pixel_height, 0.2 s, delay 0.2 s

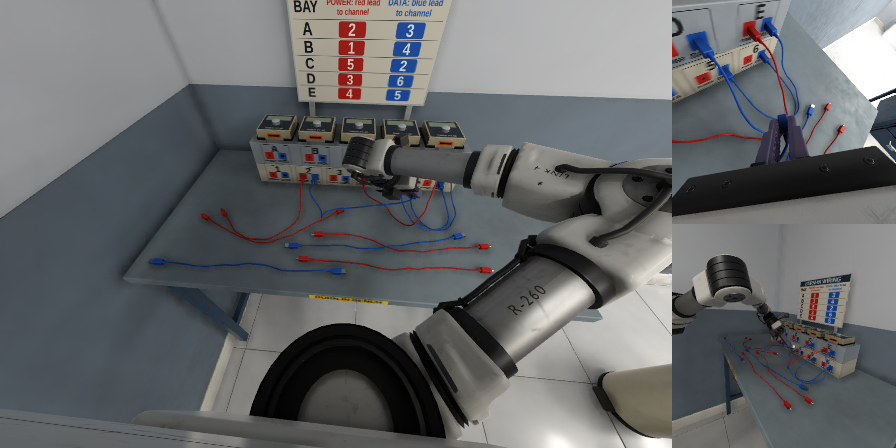R 208 406 450, 70 66 25, 67 -50 -55, 12. Base. Head 5 50. Camera 543, 0 76 64, 100 0 0

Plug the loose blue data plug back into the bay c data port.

R392186139484483476488
